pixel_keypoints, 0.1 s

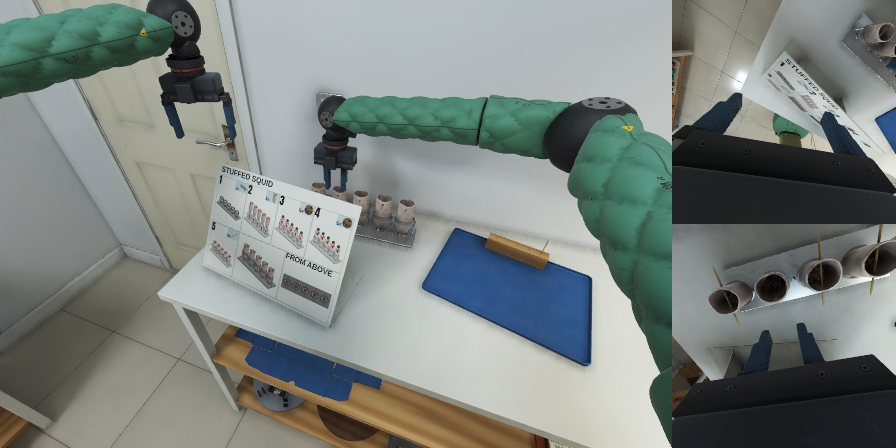R -1 -111 865, 0 77 64, 94 22 -26, 36. L -297 -209 673, 0 77 63, 100 0 0, 110. Base. Camera 640, 0 -77 -63

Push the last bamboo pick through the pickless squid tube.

R515391488503443492520451490 L354276499398362500342362499 B500500500
